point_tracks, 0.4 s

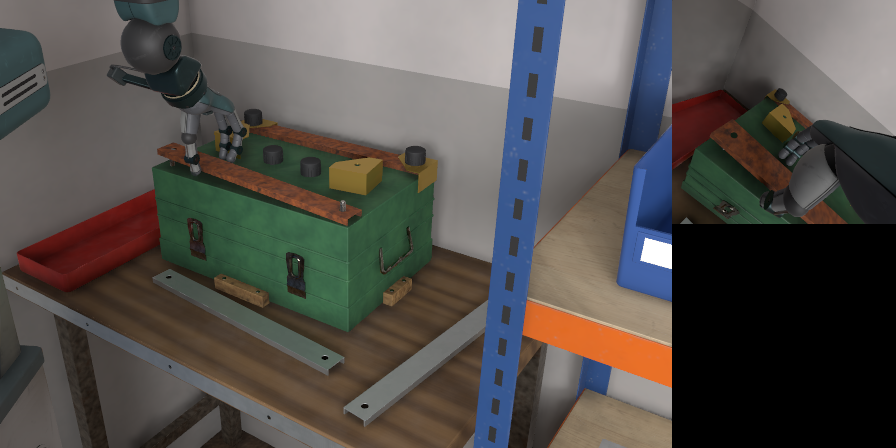R -193 -100 1151, -4 87 49, 58 -38 72, 51, tips 15 14 124, 21 80 125, 4 79 125. Base. Camera 634, -1 -89 -46
0: (206.9, 83.6, 1.092)
1: (193.8, 165.7, 1.125)
2: (225.9, 151.1, 1.176)
3: (0.015, 0.014, 0.124)
4: (0.021, 0.080, 0.125)
5: (0.004, 0.079, 0.125)
base: (0.000, 0.000, 0.000)

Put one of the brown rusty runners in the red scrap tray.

0: (213.8, 86.2, 1.087)
1: (201.6, 169.2, 1.118)
2: (233.6, 154.6, 1.169)
4: (0.022, 0.079, 0.125)
